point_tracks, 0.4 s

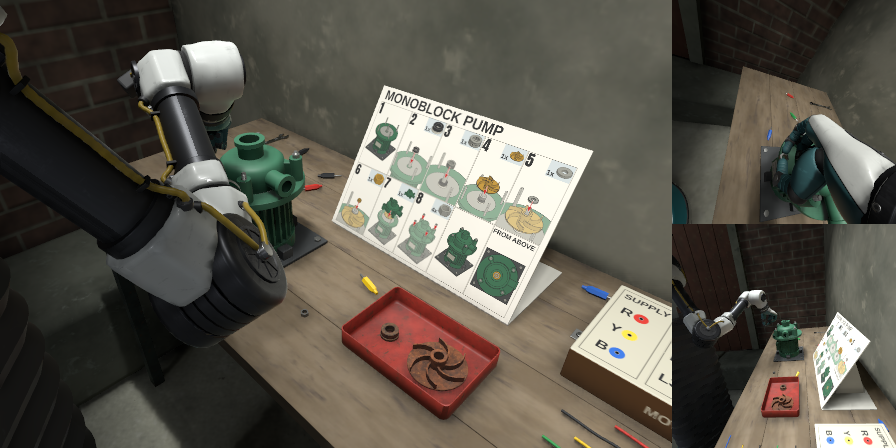R -235 -87 809, -15 84 51, -31 -53 79, 3, tips 18 34 106, 19 57 108, 6 45 63, -10 43 56, -22 42 51. Base. Camera 592, -1 -82 -57
0: (194.1, 100.2, 0.747)
1: (194.3, 173.6, 0.800)
2: (193.1, 167.5, 0.818)
3: (0.018, 0.034, 0.106)
4: (0.019, 0.057, 0.108)
5: (0.006, 0.045, 0.063)
6: (-0.010, 0.043, 0.056)
7: (-0.022, 0.042, 0.051)
base: (0.000, 0.000, 0.000)

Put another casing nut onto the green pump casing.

0: (222.6, 58.4, 0.800)
1: (222.5, 130.4, 0.850)
2: (218.5, 126.6, 0.864)
3: (0.018, 0.040, 0.104)
4: (0.020, 0.051, 0.105)
